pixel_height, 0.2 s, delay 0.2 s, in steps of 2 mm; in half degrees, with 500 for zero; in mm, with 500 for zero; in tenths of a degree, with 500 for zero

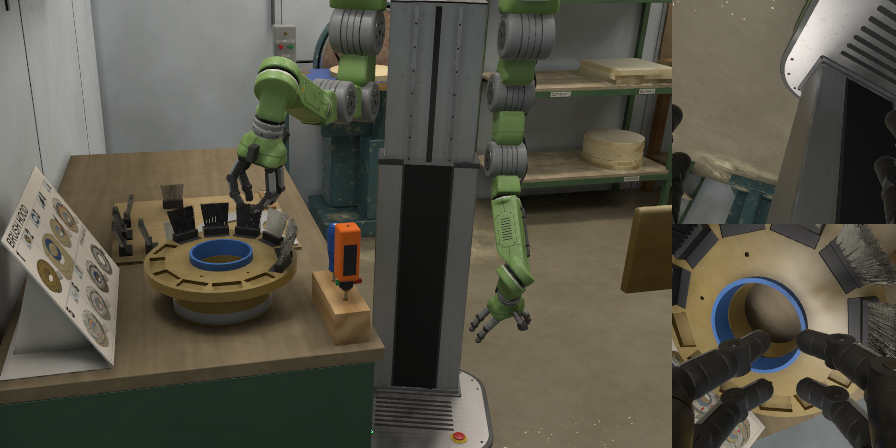R -160 499 1363, -22 97 10, 89 25 -38, 16, tips 19 -16 146, 18 16 147, -18 16 146, -18 -16 146. L 465 982 1731, 5 85 53, -93 23 -28, 126, tips 18 74 147, 18 -74 147, -18 -74 147, -18 74 147. Base. Camera 1577, 1 37 93, 100 -2 0

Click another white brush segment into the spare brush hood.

R210191534500520499501t500499500i500500500m500500500r500499500 L499323297500500500500 B500500500
